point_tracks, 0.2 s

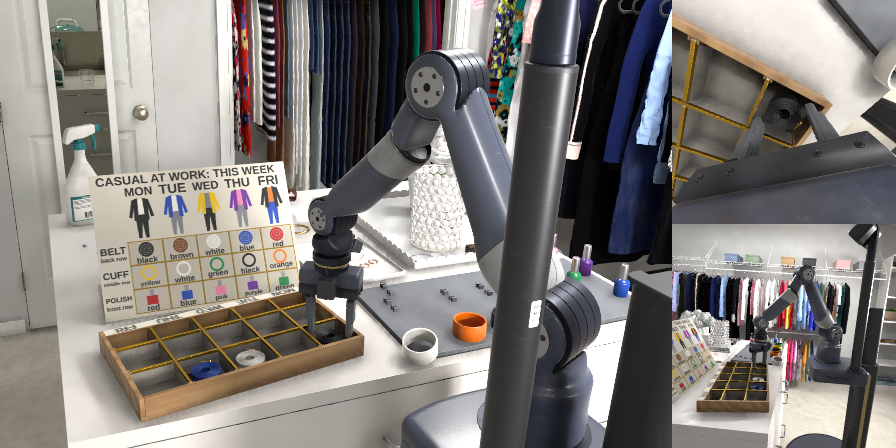R -11 192 1313, -2 94 34, 97 10 -21, 61. Base. Camera 1592, 3 -94 -34
0: (330.6, 266.9, 1.272)
1: (308.2, 323.0, 1.321)
2: (350.5, 328.8, 1.304)
base: (0.000, 0.000, 0.000)

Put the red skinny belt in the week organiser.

0: (332.4, 250.7, 1.262)
1: (309.8, 307.9, 1.311)
2: (352.4, 313.5, 1.294)
